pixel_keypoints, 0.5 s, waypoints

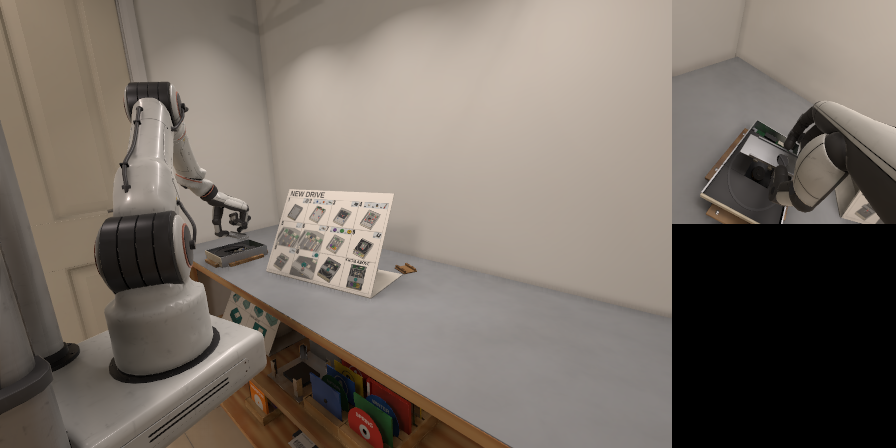R -393 41 1311, 2 93 36, 72 -26 64, 19, tips 23 39 155, 24 93 157, 9 64 89, -15 61 80, -31 59 72. Base. Camera 419, -7 -97 -23

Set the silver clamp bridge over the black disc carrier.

R390486512391531517397528509t501508497i501493497m500500500r500500500l501500500 B500500500
